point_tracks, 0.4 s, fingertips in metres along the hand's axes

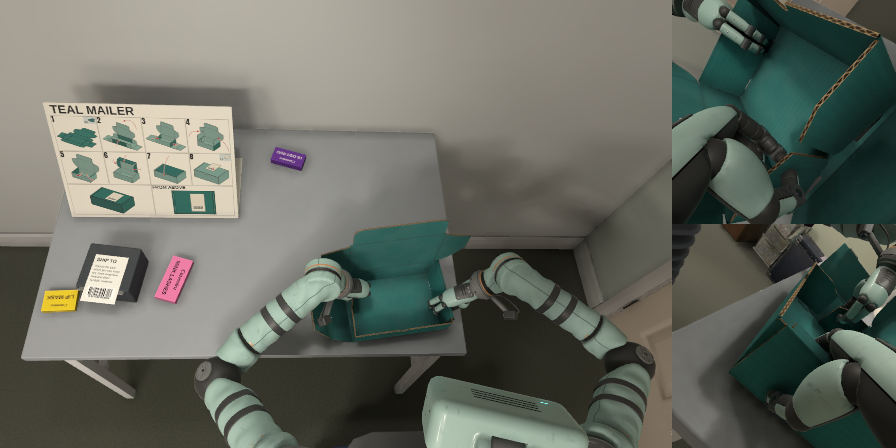R 264 206 1233, -11 48 87, -99 4 -15, 11, tips 14 37 101, 19 60 105, 4 61 104. L 36 173 1225, -19 32 93, -97 9 -23, 0, tips 14 -30 91, 16 -42 92, 5 -38 52. Base. Camera 1974, 7 -47 -88
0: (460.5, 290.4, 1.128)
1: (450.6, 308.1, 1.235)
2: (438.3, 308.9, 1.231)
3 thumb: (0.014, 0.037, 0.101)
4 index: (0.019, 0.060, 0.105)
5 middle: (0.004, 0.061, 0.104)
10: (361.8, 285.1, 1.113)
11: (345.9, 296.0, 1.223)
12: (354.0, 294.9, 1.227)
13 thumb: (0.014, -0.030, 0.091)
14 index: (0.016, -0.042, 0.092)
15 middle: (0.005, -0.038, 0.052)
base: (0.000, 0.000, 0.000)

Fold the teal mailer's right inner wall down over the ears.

0: (460.3, 291.8, 1.135)
1: (448.3, 309.4, 1.241)
2: (440.4, 310.0, 1.238)
3 thumb: (0.017, 0.059, 0.088)
4 index: (0.017, 0.041, 0.099)
5 middle: (0.003, 0.054, 0.102)
10: (362.1, 285.3, 1.117)
11: (345.9, 296.4, 1.226)
12: (353.9, 295.4, 1.230)
13 thumb: (0.018, -0.052, 0.076)
14 index: (0.020, -0.024, 0.077)
15 middle: (0.005, -0.038, 0.053)
